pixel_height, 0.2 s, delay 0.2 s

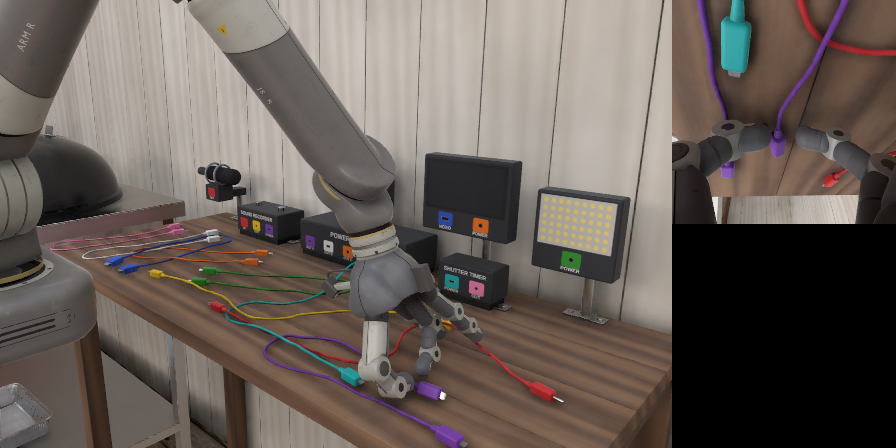R 102 378 645, 29 95 -13, 61 -8 79, 21, tips 0 -24 157, 30 125 156, 0 21 160, -30 122 160. Base. Camera 392, 0 25 97, 100 0 0

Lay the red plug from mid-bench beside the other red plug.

R418358044497500497500t500501501i500500500m500501500r500503498 B500500500
